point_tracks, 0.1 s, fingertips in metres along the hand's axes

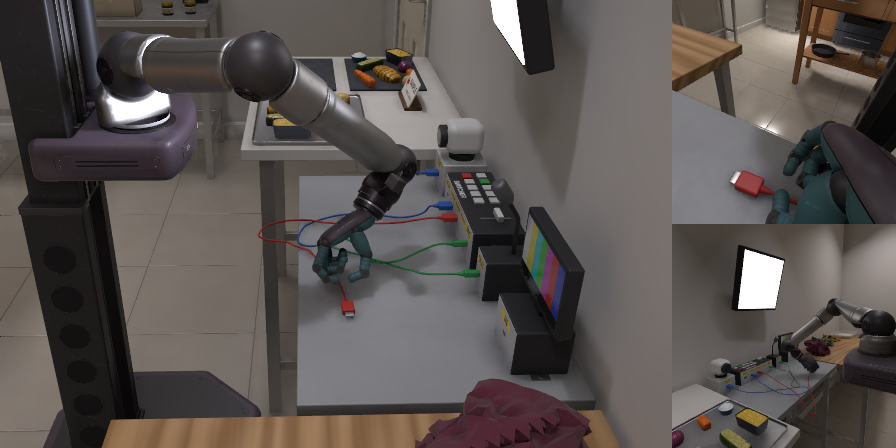R 14 108 1257, 7 100 -1, -99 7 -15, 6, tips 18 32 106, 18 62 108, 7 43 75, -10 40 66, -21 39 59. Base. Camera 1518, 1 -88 -47
0: (337.9, 216.4, 1.258)
1: (350.3, 283.9, 1.259)
2: (335.5, 285.1, 1.255)
3 thumb: (0.018, 0.032, 0.106)
4 index: (0.018, 0.062, 0.108)
5 middle: (0.007, 0.043, 0.075)
6 ring: (-0.010, 0.040, 0.066)
7 little: (-0.021, 0.039, 0.059)
base: (0.000, 0.000, 0.000)

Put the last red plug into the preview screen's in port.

0: (339.0, 219.5, 1.258)
1: (351.0, 287.1, 1.259)
2: (336.2, 288.3, 1.255)
4 index: (0.018, 0.063, 0.107)
6 ring: (-0.010, 0.041, 0.065)
7 little: (-0.021, 0.039, 0.060)
